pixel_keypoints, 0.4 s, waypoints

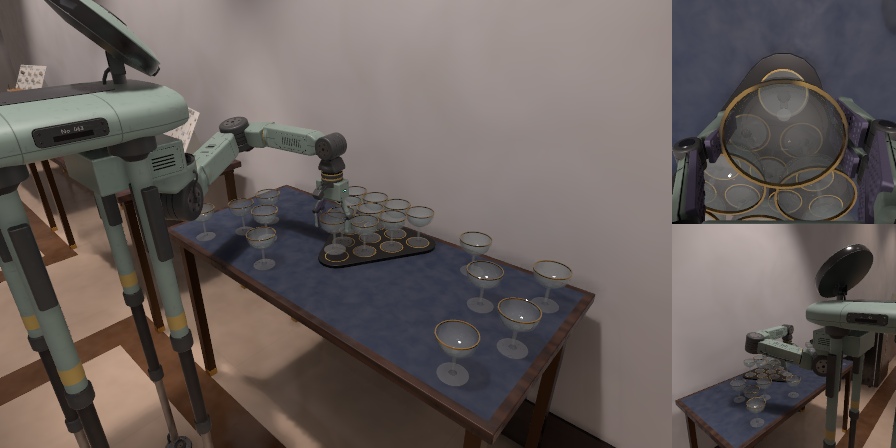R -6 2 1337, 3 90 44, -82 -23 52, 87. Base. Camera 714, -3 -90 -44

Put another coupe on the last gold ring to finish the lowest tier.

R497455511512515512485504508 B500500500
